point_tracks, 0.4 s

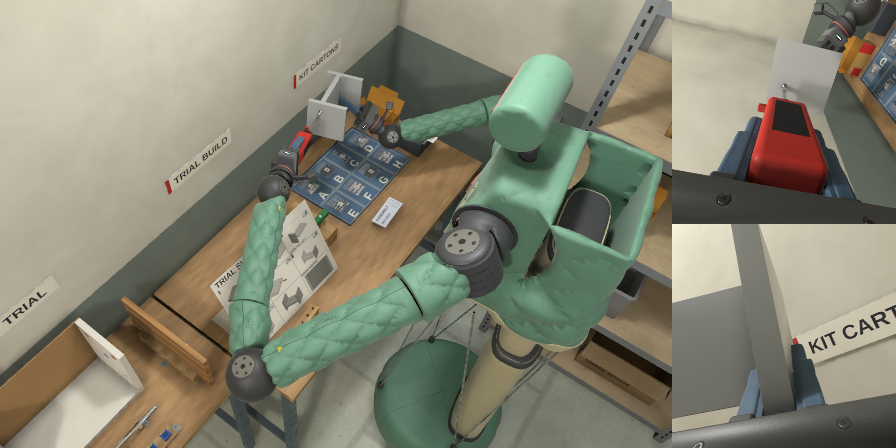R 29 -428 2041, -78 -59 -22, 29 -65 70, 16. L -105 -223 1733, 29 -66 70, -9 71 70, 42. Base. Camera 2596, 4 -59 -81
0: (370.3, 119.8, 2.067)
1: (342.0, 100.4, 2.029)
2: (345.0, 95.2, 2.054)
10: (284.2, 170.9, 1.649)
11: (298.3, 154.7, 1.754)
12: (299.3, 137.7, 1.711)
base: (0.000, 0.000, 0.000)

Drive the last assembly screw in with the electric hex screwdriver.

0: (370.1, 119.6, 2.066)
1: (342.5, 99.1, 2.031)
2: (344.1, 96.2, 2.045)
10: (284.8, 169.9, 1.652)
11: (299.0, 152.4, 1.753)
12: (299.8, 138.2, 1.717)
